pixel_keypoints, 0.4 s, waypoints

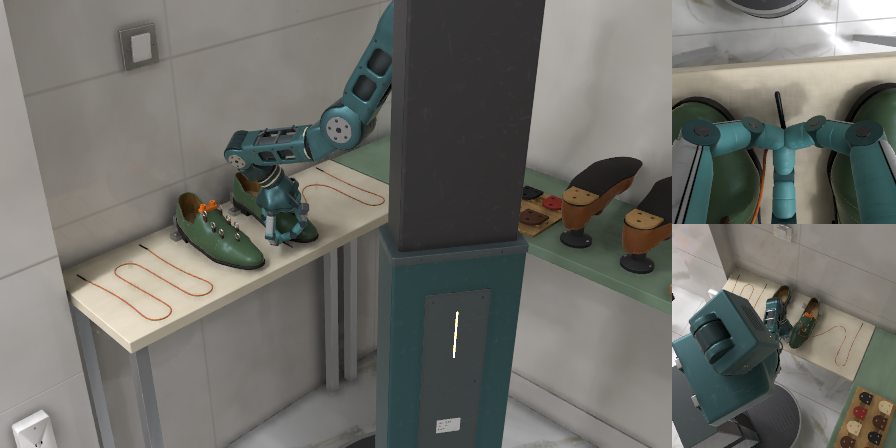R -126 39 1785, 0 87 49, -98 9 -15, 0, tips 0 -8 138, 6 4 138, -6 4 138. Base. Camera 934, -1 -87 -49

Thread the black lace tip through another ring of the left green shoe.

R442452500448521500440523500t500506495i493496494m507496494 B500500500
